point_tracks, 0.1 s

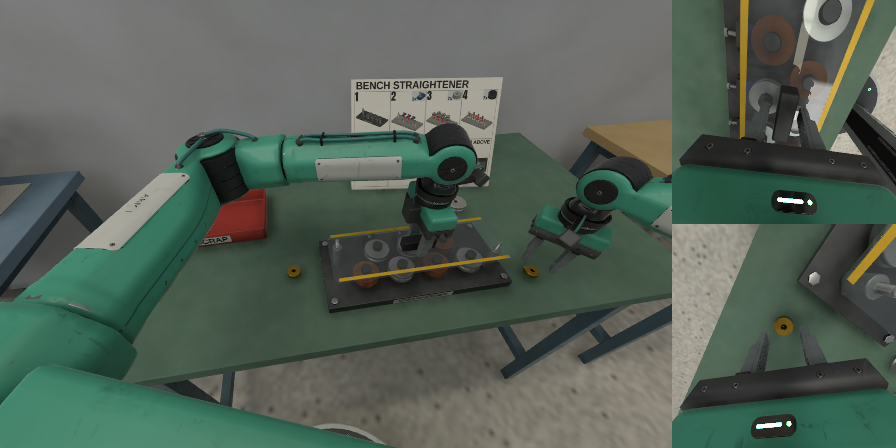R 439 79 586, 0 69 72, -80 -44 41, 42. L 170 38 566, 0 69 72, 16 71 -68, 38. Camera 530, 0 -69 -72
0: (575.7, 221.0, 0.499)
1: (556.3, 267.2, 0.573)
2: (524.0, 252.9, 0.599)
10: (431.6, 197.2, 0.480)
11: (422.2, 252.3, 0.547)
12: (411.9, 231.0, 0.586)

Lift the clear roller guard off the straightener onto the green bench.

0: (575.8, 221.0, 0.499)
1: (556.5, 267.2, 0.574)
2: (524.2, 252.9, 0.599)
10: (431.8, 196.9, 0.480)
11: (422.4, 252.1, 0.546)
12: (412.1, 230.8, 0.586)
